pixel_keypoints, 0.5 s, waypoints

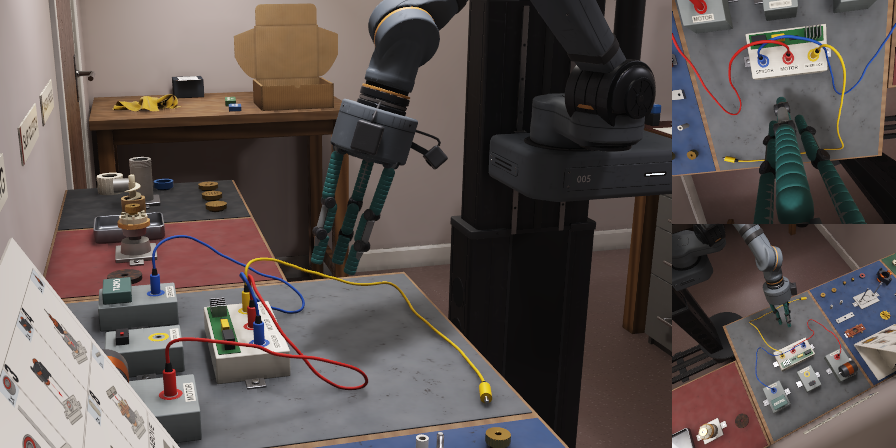R 1 42 1103, -28 95 16, -75 -32 58, 36. Base. Camera 487, -1 -96 -29

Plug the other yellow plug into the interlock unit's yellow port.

R578430506583564461559568478 B500500500
